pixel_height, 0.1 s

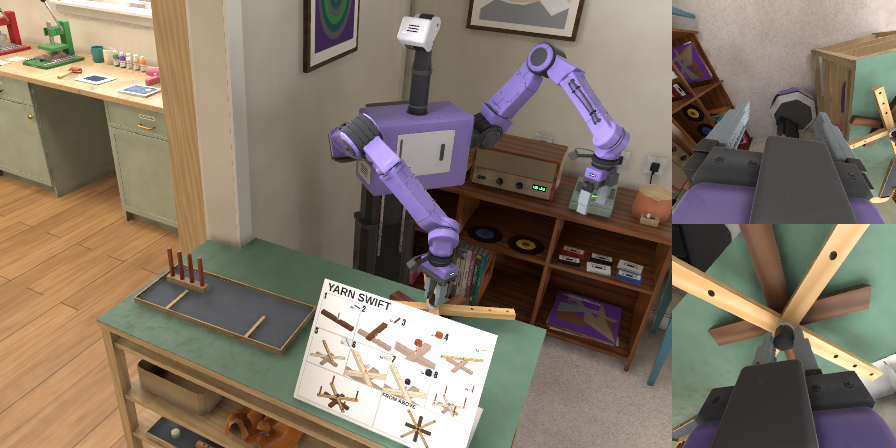R 309 980 1309, 0 100 0, 60 0 -80, 29. L 780 773 1504, 0 100 0, -78 0 -63, 94. Base. Camera 1075, 2 50 87, 100 -3 0

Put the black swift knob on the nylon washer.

R433297093500500500488 L591204302 B500500500
